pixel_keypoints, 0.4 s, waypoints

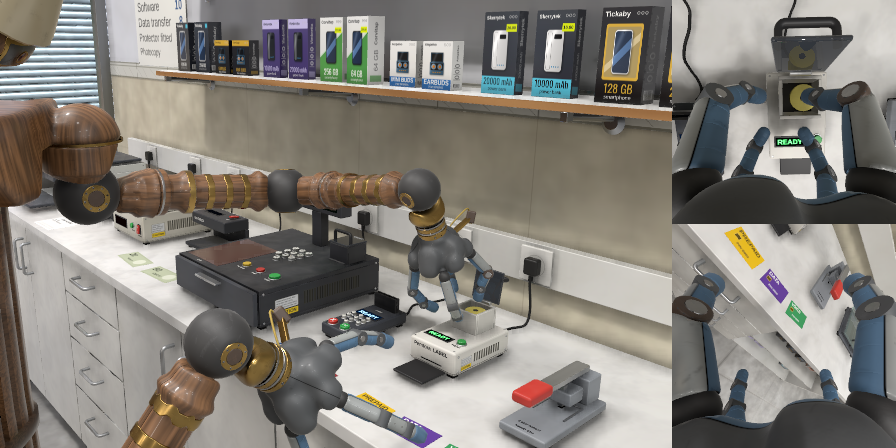R 30 272 979, 60 46 65, 70 9 -71, 195, tips 0 -110 179, 109 0 179, 0 109 179, -109 0 179. L 252 160 1421, 33 80 50, 94 -25 -22, 73, tips 0 46 178, 47 0 179, 0 -46 179, -46 0 179. Camera 1531, 0 -96 -26

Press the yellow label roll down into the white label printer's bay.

R468738500471747500577810500 L601558507638615506592631507t500500500i500499500m500500500r500500500
